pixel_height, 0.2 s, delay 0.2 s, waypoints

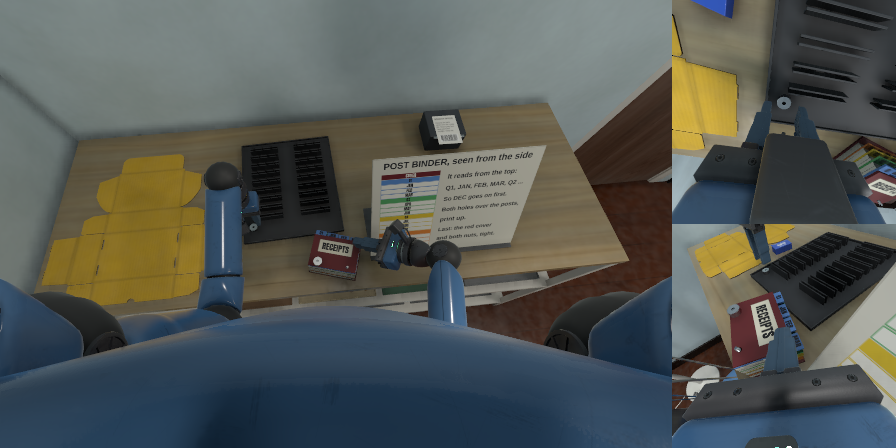R 62 765 287, -81 49 33, 38 0 93, 0. L -248 797 366, 0 100 0, 99 0 14, 35. Base. Head 0 66. Camera 854, 0 91 41, 100 0 0

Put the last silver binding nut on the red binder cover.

R358243085499500499500 L250221051500501500500 B500500500 E500499
